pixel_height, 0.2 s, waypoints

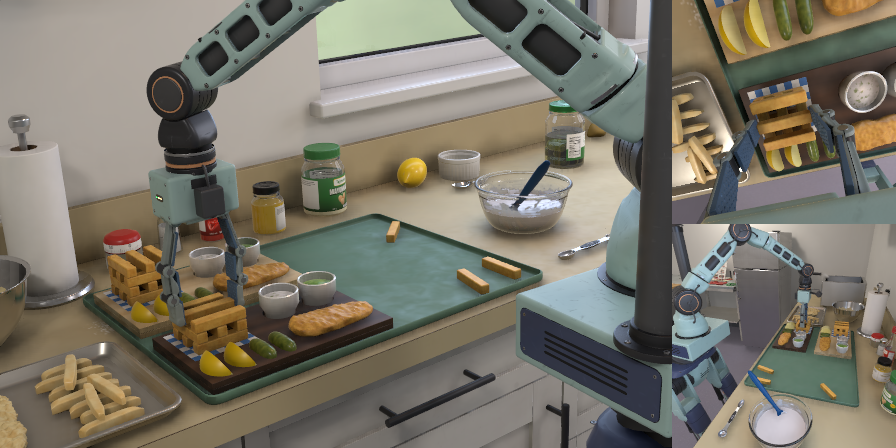R -198 467 1108, 0 100 0, 81 0 59, 74. Base. Camera 541, -2 32 95, 100 6 0

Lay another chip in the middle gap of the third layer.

R206301073500500500510
